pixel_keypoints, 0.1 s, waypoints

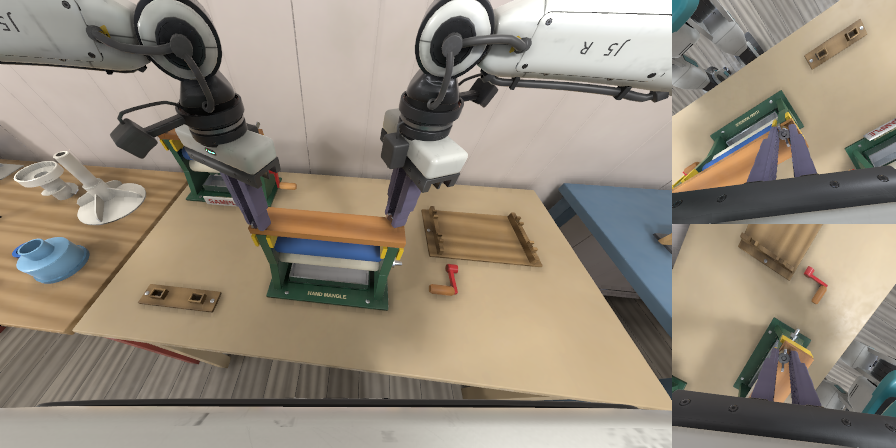R 110 -17 412, 0 63 78, 29 75 -60, 18. L -142 -9 406, 0 63 77, -86 -39 32, 17. Base. Camera 549, 0 -63 -77

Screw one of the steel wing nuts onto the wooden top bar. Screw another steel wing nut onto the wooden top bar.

R576403502557479489559491514 L398409501418487497424496504 B499500500
